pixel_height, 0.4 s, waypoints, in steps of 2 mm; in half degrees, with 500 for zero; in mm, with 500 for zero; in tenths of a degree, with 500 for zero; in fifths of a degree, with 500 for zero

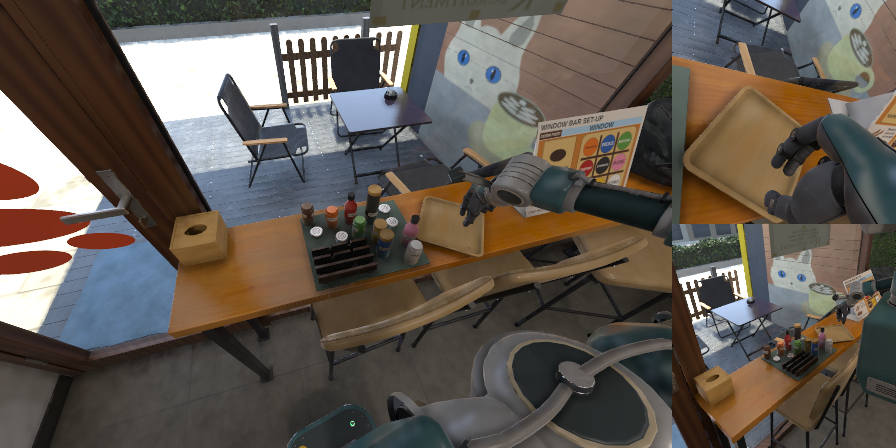R 342 494 437, -3 100 -5, 34 6 94, 22, tips 15 28 124, 24 65 125, 6 65 126, -10 40 66, -21 39 59. Base. Head -25 50. Camera 1582, 0 77 64, 100 0 0

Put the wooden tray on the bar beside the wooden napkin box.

R451243489551501482501t500500500r500500500l500499500 B500500500
